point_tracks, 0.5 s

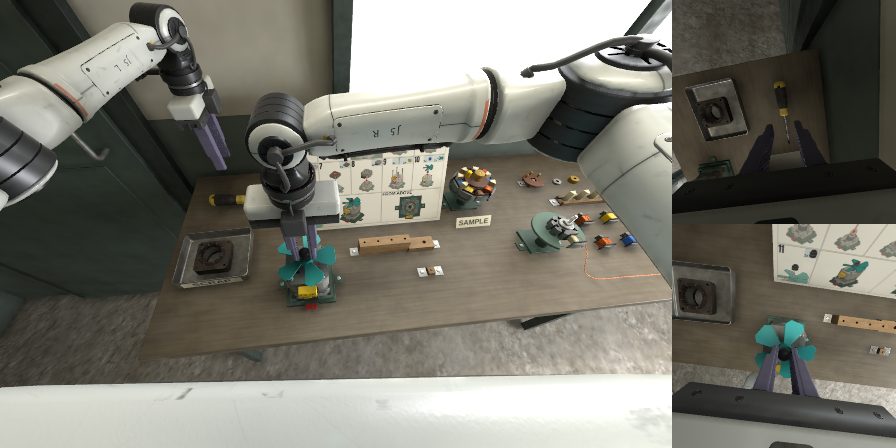R -61 54 465, 0 59 81, 100 -7 6, 21. L -284 -163 597, 0 59 81, -7 -81 59, 38. Base. Head -1 54. Camera 1352, 0 -59 -81
0: (295.3, 212.5, 0.368)
1: (292.7, 251.9, 0.464)
2: (313.9, 250.3, 0.466)
10: (198.8, 110.8, 0.500)
11: (223.3, 150.2, 0.614)
12: (218.4, 165.2, 0.580)
base: (0.000, 0.000, 0.000)
head: (-0.017, 0.942)

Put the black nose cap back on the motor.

0: (295.1, 211.7, 0.366)
1: (288.7, 251.8, 0.462)
2: (317.8, 249.5, 0.465)
head: (-0.017, 0.941)
